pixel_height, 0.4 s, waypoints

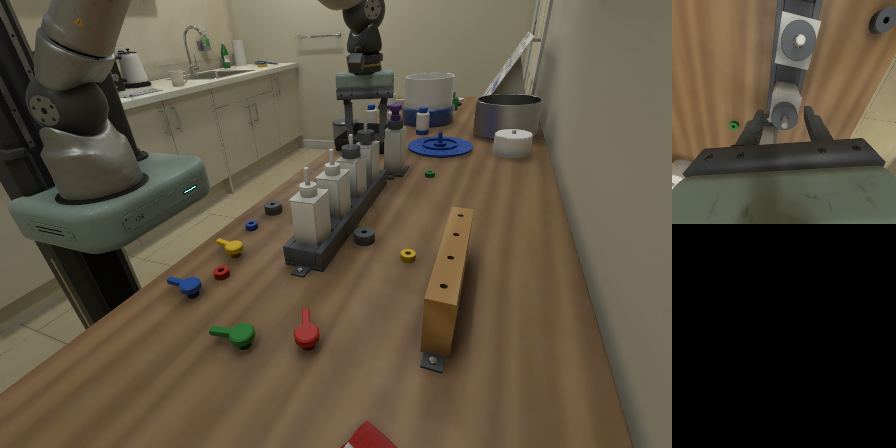R 51 198 739, 0 100 0, -99 0 16, 56. Base. Camera 330, -3 49 87, 100 7 0

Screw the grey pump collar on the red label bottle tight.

R365132132500391499500 B500500500
